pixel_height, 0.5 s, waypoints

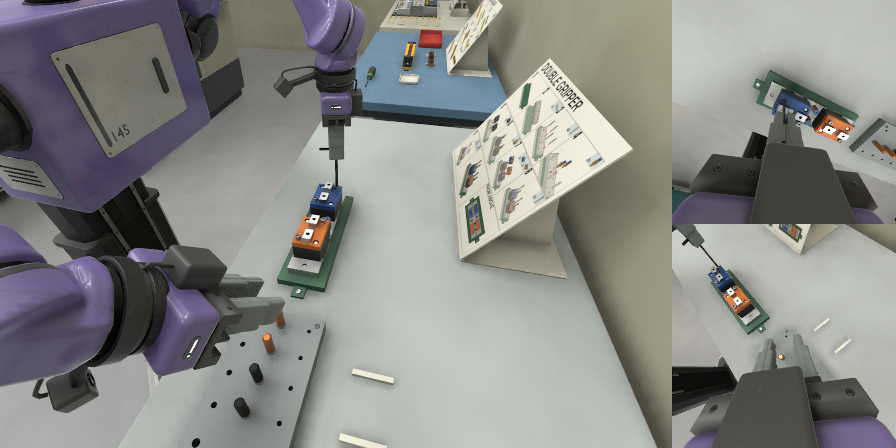R -83 284 188, 48 71 51, 72 1 -69, 26. L -1 310 544, 1 100 0, 4 0 -100, 4. Base. Camera 471, 0 68 73, 100 0 0

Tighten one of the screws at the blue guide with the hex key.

R258299188 L335152157501653500496 B500500500
